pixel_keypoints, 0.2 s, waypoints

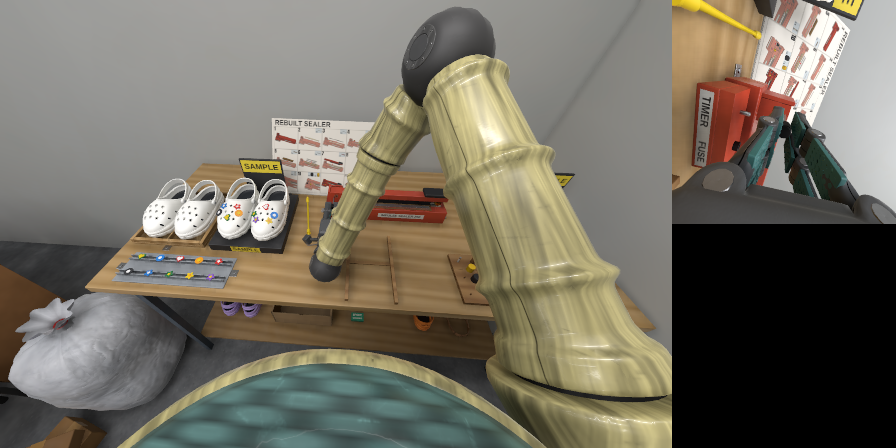R -11 -51 766, 8 -71 70, -1 -70 -71, 13. Base. Camera 609, 0 -70 -71

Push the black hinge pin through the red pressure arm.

R493515505497480498497473510 B500500500
